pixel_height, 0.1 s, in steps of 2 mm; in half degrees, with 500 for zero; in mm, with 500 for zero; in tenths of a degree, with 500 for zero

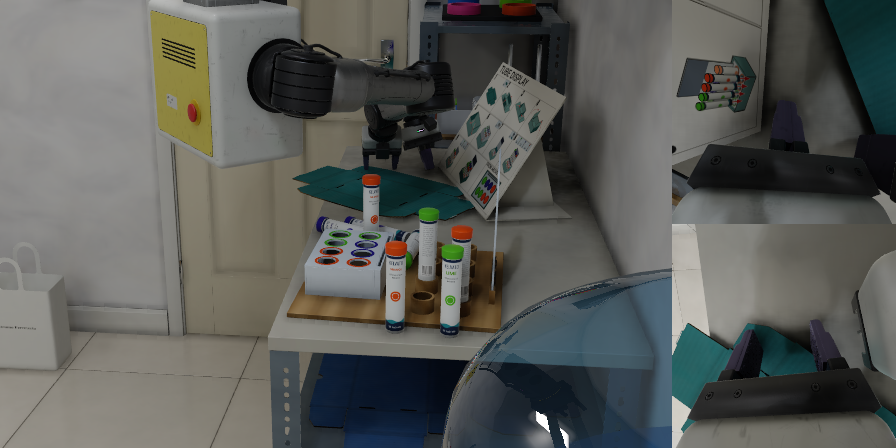R 108 639 2248, -2 85 52, 100 0 3, 60. L 230 648 2249, 27 92 -28, -96 26 -10, 0. Base. Camera 1528, 0 34 94, 100 0 0

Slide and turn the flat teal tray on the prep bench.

R379166438500500500500 L428164440 B500500500
